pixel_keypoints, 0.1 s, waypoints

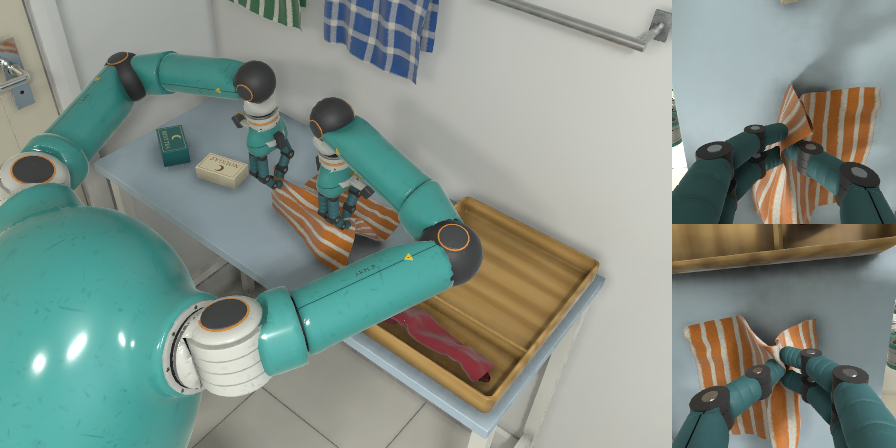R 14 -12 1269, 9 66 74, -65 60 -46, 0, tips 0 -8 146, 12 4 147, -12 5 147. L -119 -92 1352, 9 66 75, 65 -60 45, 0, tips 0 8 145, 12 -5 146, -12 -4 146. Base. Camera 966, 1 -73 -68

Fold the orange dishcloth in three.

R500396476512458481505469482t500516492i500487494m500488494 L427339478444401482437410483t500486492i500510495m500512494 B500500500
